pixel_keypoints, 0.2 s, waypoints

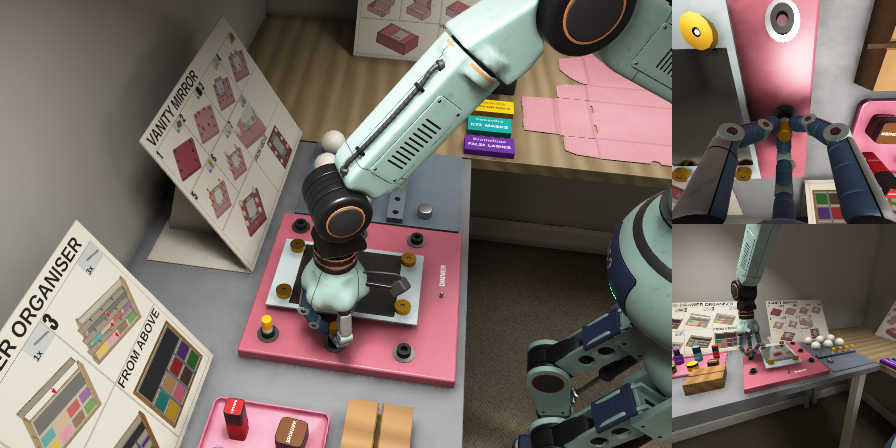R -2 156 974, -1 72 69, -66 51 -55, 10, tips 0 -13 146, 12 7 146, -11 6 146. Base. Camera 841, 1 -73 -68

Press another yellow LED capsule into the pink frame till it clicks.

R498576503502651500493662506t500510495i487492492m512493493
